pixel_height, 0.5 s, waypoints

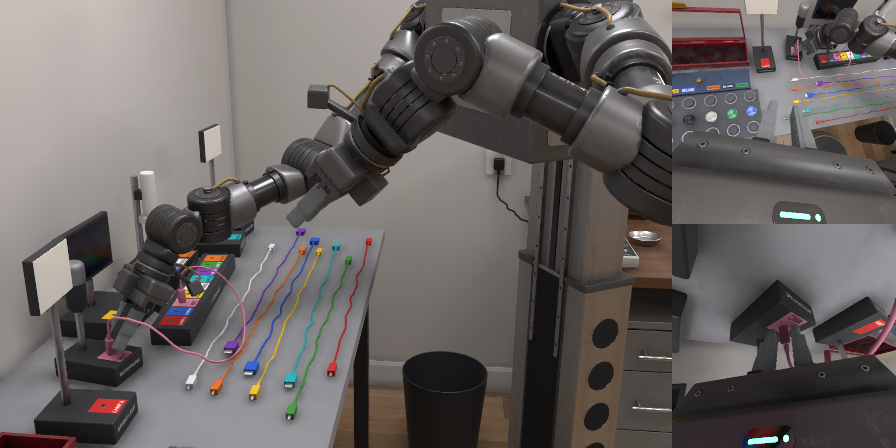R -376 566 1139, -45 82 -37, 63 0 -77, 20. L -45 277 905, -62 71 33, 47 0 88, 20. Base. Camera 625, 0 31 95, 100 2 0

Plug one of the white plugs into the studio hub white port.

R150247203485500519500 L303213347 B500500500
